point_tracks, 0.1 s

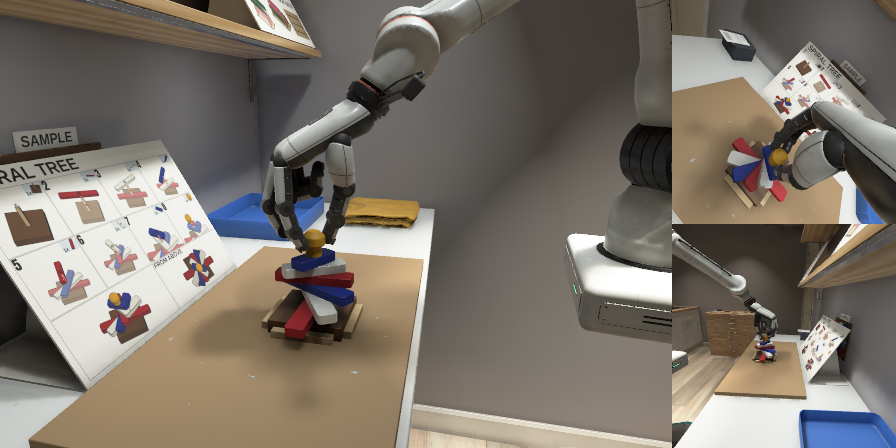R -33 14 660, 1 96 28, -100 2 -6, 20, tips 13 45 177, 42 83 179, 16 89 176, -14 59 87, -31 57 79. Base. Camera 354, 0 -96 -28
0: (310.3, 150.0, 0.627)
1: (325.9, 232.2, 0.662)
2: (298.3, 232.9, 0.659)
3: (0.013, 0.045, 0.177)
4: (0.042, 0.083, 0.179)
5: (0.016, 0.089, 0.176)
6: (-0.014, 0.059, 0.087)
7: (-0.031, 0.057, 0.079)
base: (0.000, 0.000, 0.000)

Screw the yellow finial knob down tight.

0: (310.4, 150.1, 0.627)
1: (321.2, 232.4, 0.661)
2: (303.2, 232.9, 0.660)
3: (0.024, 0.059, 0.174)
4: (0.035, 0.077, 0.176)
5: (0.011, 0.079, 0.174)
7: (-0.030, 0.057, 0.079)
